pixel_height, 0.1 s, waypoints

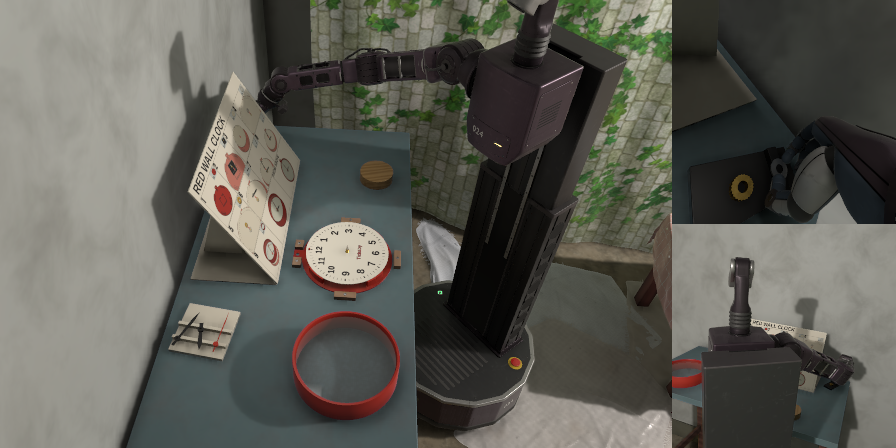R -241 1075 1423, 0 100 0, -99 0 -17, 8, tips 15 24 91, 15 52 92, 5 37 58, -8 34 52, -18 33 47. Base. Camera 1092, 1 72 70, 100 -1 0

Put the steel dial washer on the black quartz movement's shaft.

R253133021499500499497t500502499i500497499m500500500r500501499l500500500 B500500500
